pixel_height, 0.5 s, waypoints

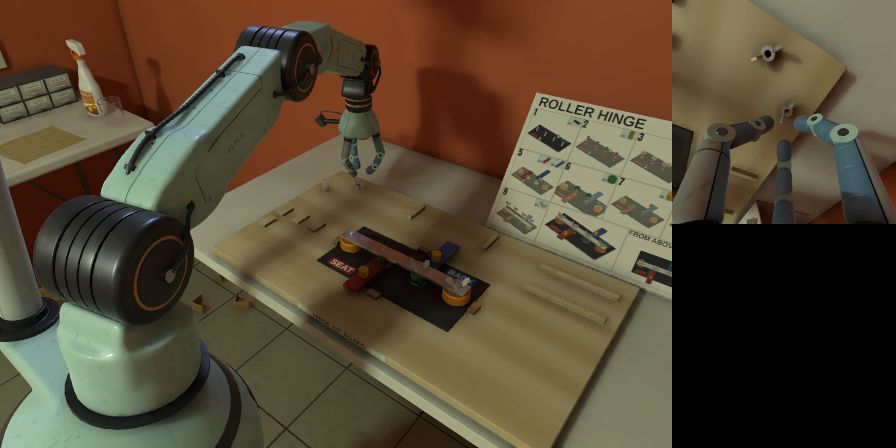R 36 570 1050, 1 100 -1, 69 1 73, 27, tips 0 -22 147, 18 11 146, -19 11 147. Base. Camera 650, -2 57 82, 100 4 0

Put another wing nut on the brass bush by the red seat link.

R358182034501499500501t500499500i500500500m500500500
